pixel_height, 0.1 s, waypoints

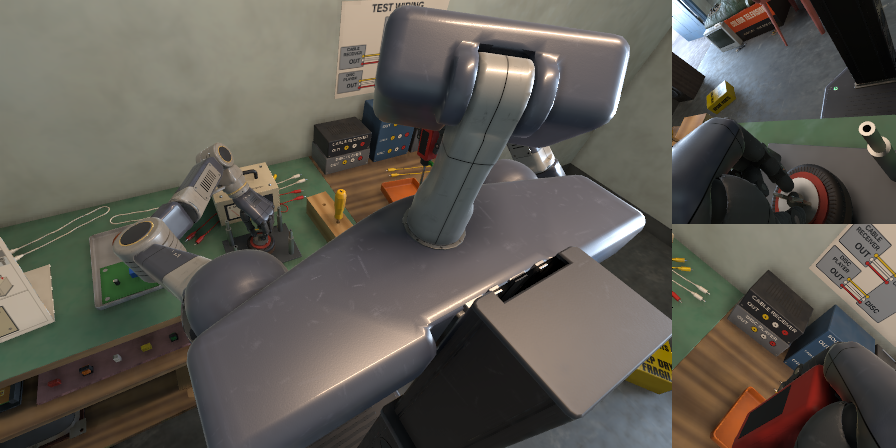R 278 468 742, 0 100 0, -49 0 87, 36, tips 15 13 124, 20 64 127, 3 64 126, -13 55 122, -28 56 109. L -163 717 607, 0 100 0, -91 0 41, 6, tips 15 -32 124, 16 -61 125, 6 -44 74, -10 -40 66, -22 -39 59. Base. Camera 789, 6 73 68, 100 -8 0

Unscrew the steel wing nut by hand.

R427141322500499500485t503536491i500477492m501488495r500500500 L258234071501454501499t500500500i500499500m500500500r500500500l500500500 B500499500
